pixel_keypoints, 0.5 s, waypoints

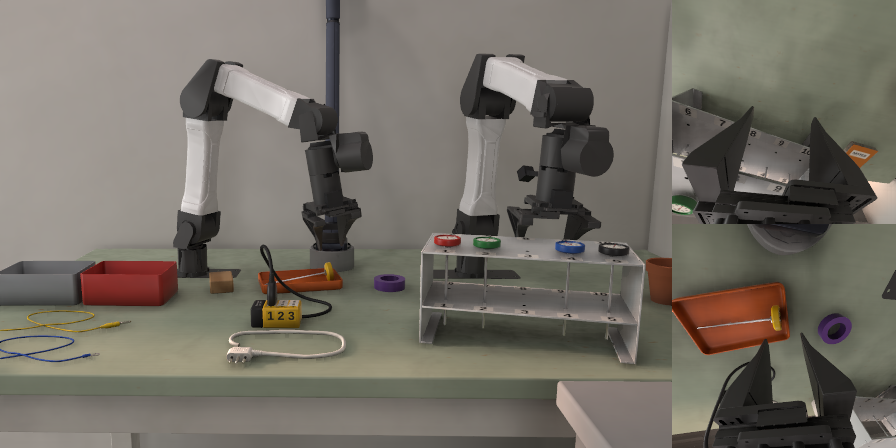R -12 37 1214, 16 97 20, 95 -21 25, 42. L 355 38 1050, -3 97 22, 100 5 -6, 75. Camera 352, 0 -98 -19

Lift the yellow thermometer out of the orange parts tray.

R481448505479538506505530503
